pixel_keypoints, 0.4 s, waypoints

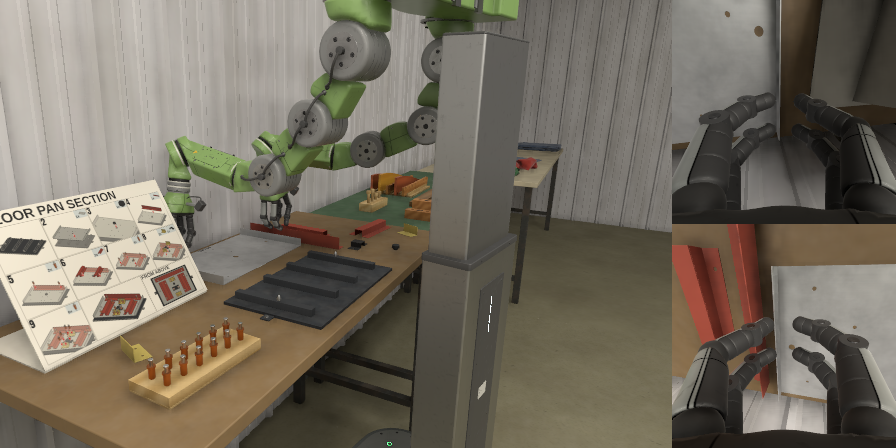R -184 -2 1613, 8 90 44, -44 42 -79, 18, tips 18 -17 147, 18 17 147, -18 17 147, -18 -17 147. L -434 63 1356, -12 99 8, -45 2 -89, 18, tips 18 17 146, 18 -17 147, -18 -17 147, -18 17 147. Base. Camera 1352, 2 -96 -27

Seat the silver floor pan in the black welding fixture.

R437445500446493502437502498t500500500i500500499m500500500r500500500 L343493509332560507345557512t500500500i500500500m500500500r500500500 B500500500
